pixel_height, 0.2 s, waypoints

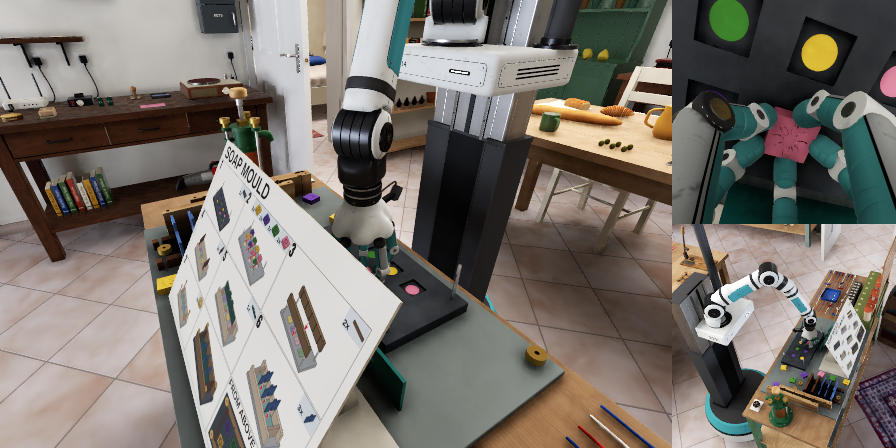R 47 391 482, 5 100 3, -9 3 -100, 32, tips 0 -22 146, 23 -7 146, 16 21 147, -13 20 147, -21 -7 147. Base. Camera 441, 0 52 86, 100 0 0

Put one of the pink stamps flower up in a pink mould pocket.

R362271048500500500485t501508496i487507492m488485491r510487492l508510495 B500500500
